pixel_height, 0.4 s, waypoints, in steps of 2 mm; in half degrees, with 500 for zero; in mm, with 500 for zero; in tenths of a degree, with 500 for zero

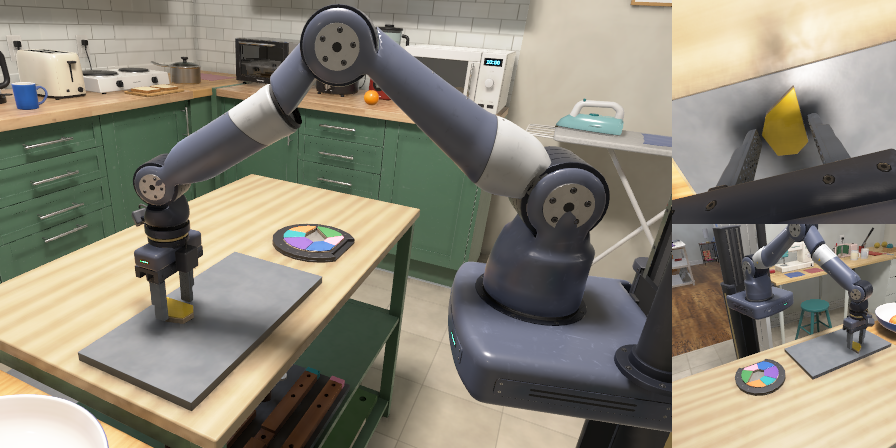R -254 467 702, 0 100 0, 39 0 92, 54. Base. Camera 1306, 2 40 92, 100 -6 0

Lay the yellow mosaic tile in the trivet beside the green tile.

R174303419501500501483
